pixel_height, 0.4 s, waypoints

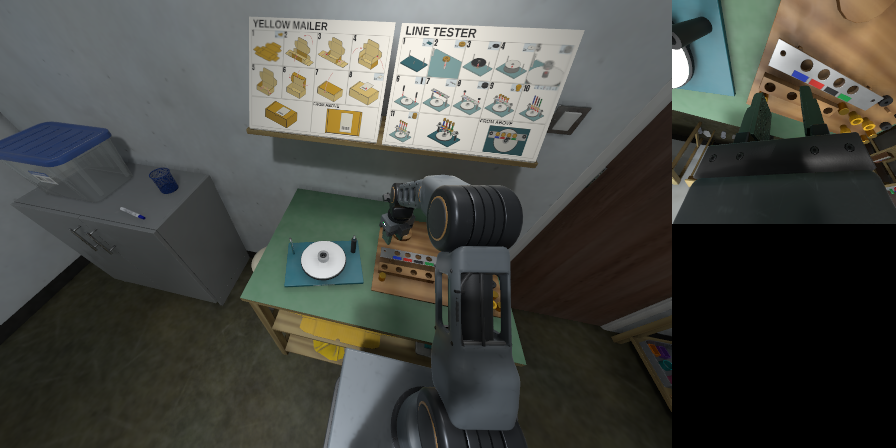R 195 635 511, -1 100 0, 91 1 40, 38. Base. Camera 774, 0 74 67, 100 0 0

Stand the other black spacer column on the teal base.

R441246126500500500500 B500500500
